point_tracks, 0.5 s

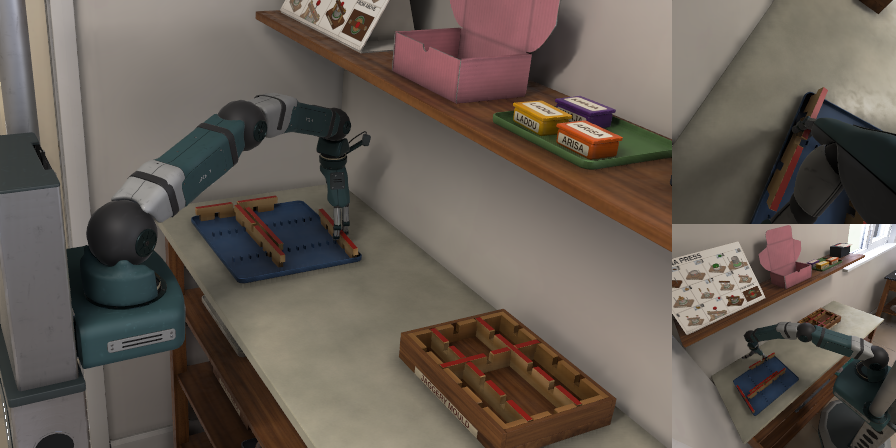R 0 -39 2064, -11 42 90, 12 90 -41, 96, tips 15 -36 106, 24 128 108, 1 132 106. Base. Camera 908, 5 -90 -42
0: (340.9, 184.4, 1.956)
1: (332.3, 186.2, 2.088)
2: (337.9, 228.5, 2.040)
3: (0.015, -0.036, 0.106)
4: (0.024, 0.128, 0.108)
5: (0.001, 0.132, 0.106)
base: (0.000, 0.000, 0.000)

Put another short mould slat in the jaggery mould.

0: (340.8, 181.6, 1.953)
1: (322.7, 184.7, 2.079)
2: (335.8, 226.2, 2.035)
3: (0.015, -0.037, 0.106)
4: (0.018, 0.133, 0.103)
5: (0.008, 0.127, 0.109)
